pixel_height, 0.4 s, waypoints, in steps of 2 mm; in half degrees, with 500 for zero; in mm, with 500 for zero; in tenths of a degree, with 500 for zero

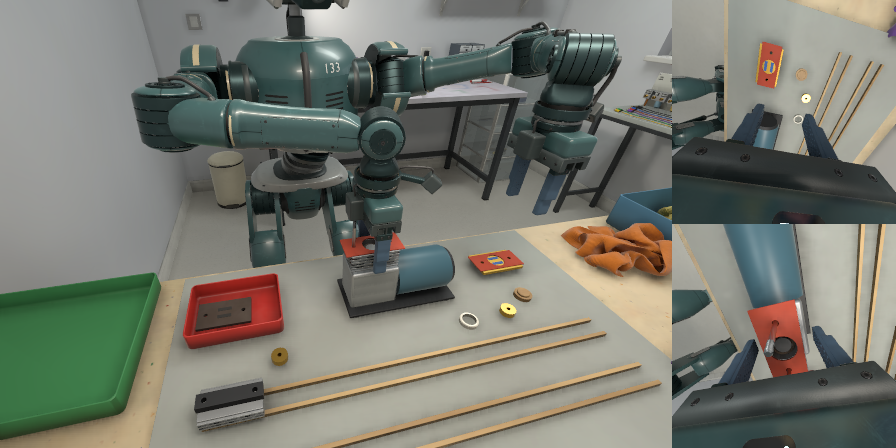R 64 354 441, 1 100 1, 23 1 -97, 76. L 324 266 474, 0 100 0, 24 0 -97, 54. Base. Camera 1279, 0 56 83, 100 0 0

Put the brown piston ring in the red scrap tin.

R371249463499501499460 L526196507 B500500500
